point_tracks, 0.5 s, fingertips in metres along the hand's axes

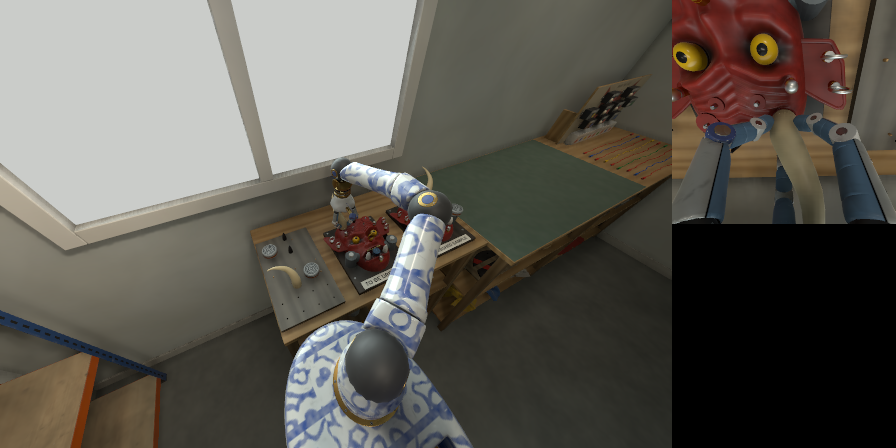R 29 -8 917, 4 68 73, -99 -8 13, 25, tips 0 -21 146, 18 10 146, -17 10 146. Base. Camera 1611, 0 -69 -72
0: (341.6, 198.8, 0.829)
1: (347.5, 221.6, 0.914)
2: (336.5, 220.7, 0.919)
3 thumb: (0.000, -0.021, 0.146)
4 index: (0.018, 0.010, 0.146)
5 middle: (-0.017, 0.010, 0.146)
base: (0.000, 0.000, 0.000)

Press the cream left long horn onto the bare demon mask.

0: (341.6, 199.9, 0.834)
1: (345.5, 222.4, 0.919)
2: (338.4, 221.8, 0.923)
3 thumb: (0.000, 0.003, 0.133)
4 index: (-0.011, -0.007, 0.125)
5 middle: (0.011, -0.007, 0.126)
